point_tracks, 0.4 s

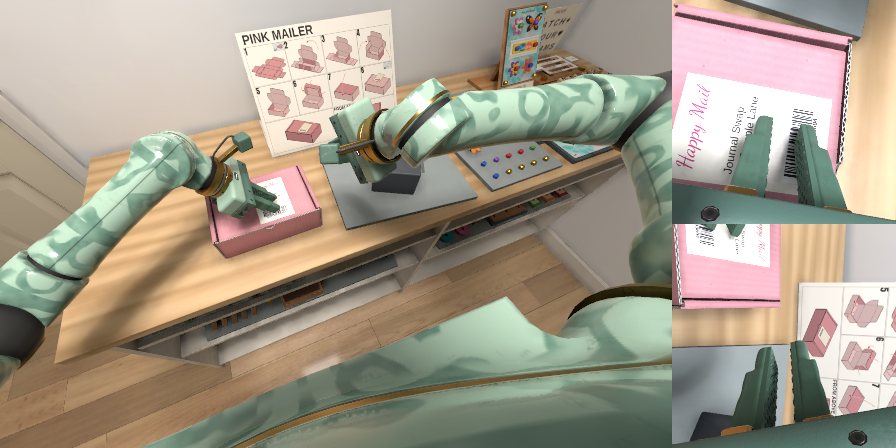R -6 -131 462, -51 -10 86, -45 -82 -36, 12. L -141 -47 551, 55 25 80, 35 80 -49, 19. Base. Camera 524, 0 -54 -84
0: (373.4, 139.6, 0.359)
1: (335.5, 159.5, 0.467)
2: (327.5, 143.4, 0.456)
10: (220.5, 180.5, 0.455)
11: (272.5, 208.3, 0.542)
12: (268.5, 194.8, 0.561)
base: (0.000, 0.000, 0.000)

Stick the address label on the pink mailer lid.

0: (372.8, 139.2, 0.360)
1: (340.0, 168.9, 0.476)
2: (322.0, 132.7, 0.450)
10: (216.2, 173.6, 0.441)
11: (272.1, 211.6, 0.517)
12: (264.2, 183.7, 0.556)
